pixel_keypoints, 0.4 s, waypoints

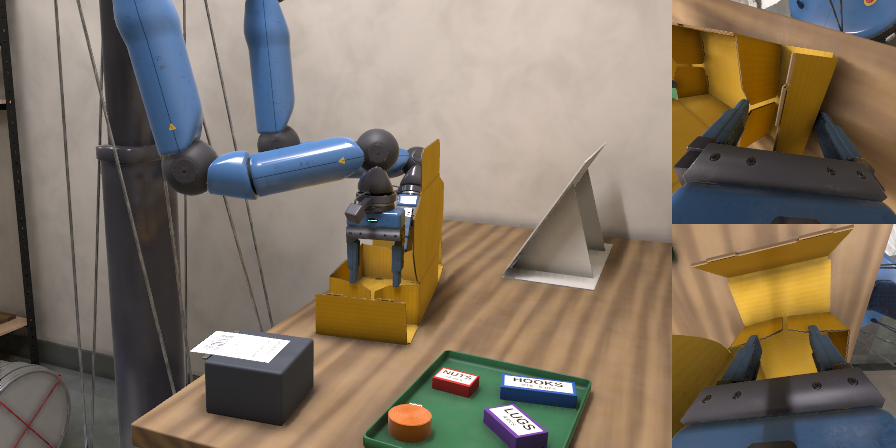R 69 93 1225, 0 97 22, -96 -6 27, 67. L 149 65 1514, -17 92 -35, 22 38 90, 94. Base. Camera 454, 1 -97 -23

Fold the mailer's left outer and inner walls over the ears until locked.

R537488502561590502510583503 L573457485569547485562519484 B500500500
